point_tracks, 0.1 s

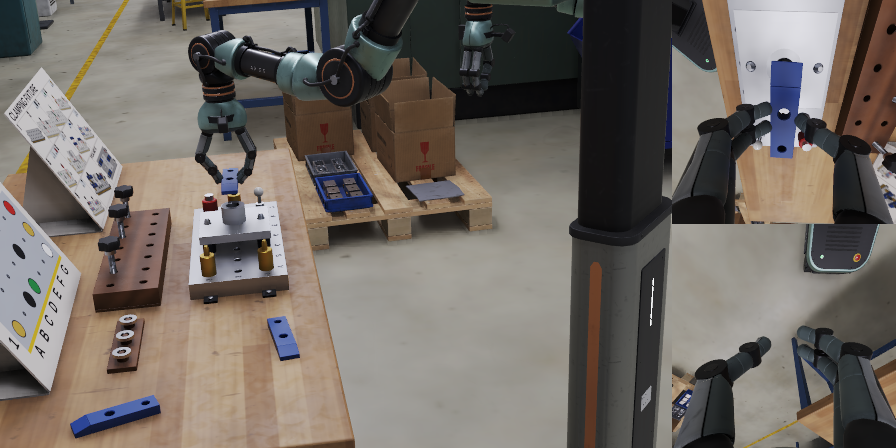R 316 -304 2142, 7 93 36, -55 34 -77, 28, tips 0 -23 145, 12 22 146, -12 22 146. L -202 -93 1840, 8 93 36, -99 10 -5, 24, tips 0 20 145, 12 -21 146, -12 -21 146. Base. Camera 692, -6 -93 -37
0: (477.9, 30.5, 2.098)
1: (483.2, 82.6, 2.160)
2: (473.7, 87.6, 2.123)
3: (0.000, -0.023, 0.145)
4: (0.012, 0.022, 0.146)
5: (-0.012, 0.022, 0.146)
10: (220.7, 112.4, 1.796)
11: (216.6, 175.0, 1.839)
12: (239.9, 172.7, 1.841)
13: (0.000, 0.020, 0.145)
14: (0.012, -0.021, 0.146)
15: (-0.012, -0.021, 0.146)
base: (0.000, 0.000, 0.000)

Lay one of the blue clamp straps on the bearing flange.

0: (477.9, 30.5, 2.097)
1: (483.3, 82.5, 2.160)
2: (473.8, 87.6, 2.123)
5: (-0.012, 0.023, 0.146)
10: (222.8, 113.3, 1.836)
11: (222.4, 174.1, 1.879)
12: (237.4, 172.6, 1.881)
13: (0.000, -0.001, 0.134)
14: (0.012, -0.002, 0.139)
15: (-0.012, -0.003, 0.140)
base: (0.000, 0.000, -0.001)
